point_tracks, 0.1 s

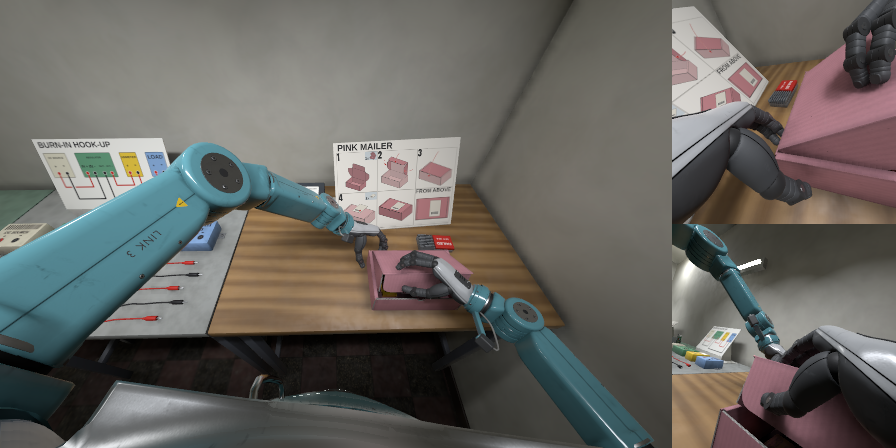R 166 128 540, -80 18 57, -25 -97 -4, 39, tips 18 20 124, 21 74 125, 5 74 125. L 109 96 662, 25 87 42, -79 44 -42, 69, tips 15 -5 124, 21 -89 125, 4 -88 125. Base. Head 6 48. Camera 1500, 0 -67 -74
0: (459.6, 273.6, 0.472)
1: (406.7, 287.8, 0.541)
2: (401.0, 264.3, 0.539)
3: (0.018, 0.020, 0.124)
4: (0.021, 0.074, 0.125)
5: (0.005, 0.074, 0.125)
10: (363.6, 219.9, 0.611)
11: (360.6, 263.2, 0.643)
12: (382.3, 248.2, 0.680)
13: (0.015, -0.005, 0.124)
14: (0.021, -0.089, 0.125)
15: (0.004, -0.088, 0.125)
base: (0.000, 0.000, 0.000)
head: (0.106, 0.839)

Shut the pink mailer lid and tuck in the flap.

0: (458.9, 276.1, 0.476)
1: (406.1, 288.3, 0.546)
2: (401.0, 266.3, 0.542)
3: (0.017, 0.021, 0.124)
4: (0.021, 0.073, 0.125)
10: (363.7, 220.7, 0.611)
11: (360.8, 263.8, 0.643)
12: (382.2, 249.2, 0.680)
14: (0.022, -0.084, 0.126)
head: (0.104, 0.840)
